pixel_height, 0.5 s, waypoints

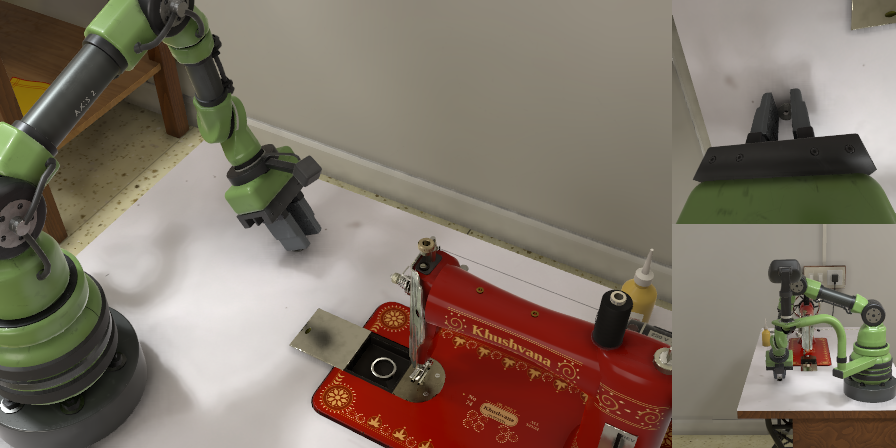R -83 772 779, 47 85 -25, -48 0 -88, 18. Camera 799, -3 70 72, 100 5 0

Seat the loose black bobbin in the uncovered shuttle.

R298245045500500501498
